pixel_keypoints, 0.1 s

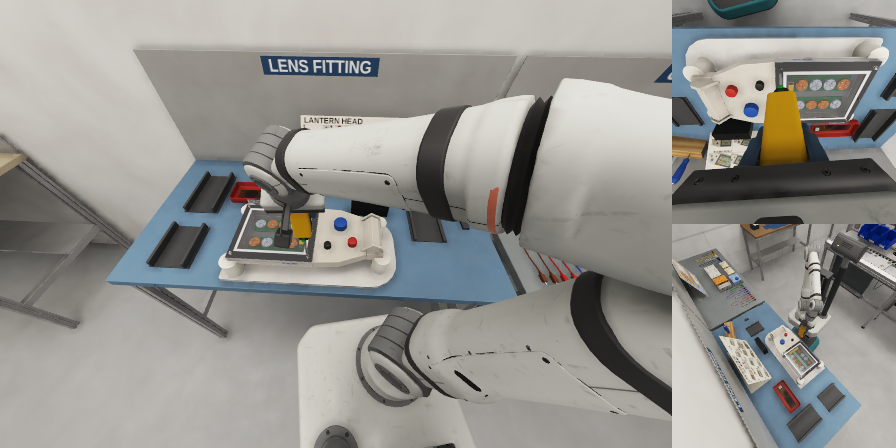R -79 -25 507, -2 25 97, -100 2 -3, 42. Base. Head -8 51. Camera 641, 0 -63 -78

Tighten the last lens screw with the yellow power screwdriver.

R456453502476483501453483502 B500500500
